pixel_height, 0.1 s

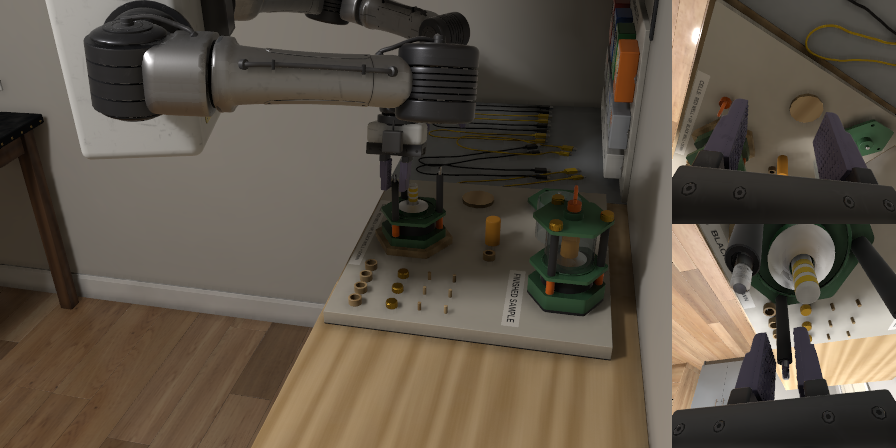R 70 569 1168, -8 96 -28, 96 0 -27, 20. L 183 554 1411, 0 100 0, 100 0 8, 61. Base. Camera 728, -3 48 88, 100 6 0

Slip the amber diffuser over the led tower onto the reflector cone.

R394176170 L442119174 B500500500
